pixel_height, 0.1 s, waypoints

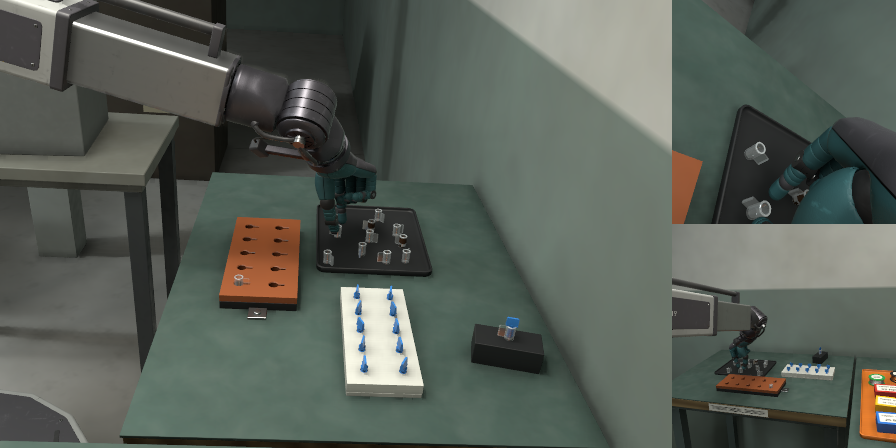R 40 461 893, 16 99 -6, 37 0 93, 0, tips 21 31 122, 21 64 123, 6 29 74, -8 26 66, -19 29 67. Base. Camera 495, 3 46 89, 100 -7 0

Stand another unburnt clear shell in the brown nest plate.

R340222029500500500501t500500500i499500501m500500500r499500502l502500498 B500500500
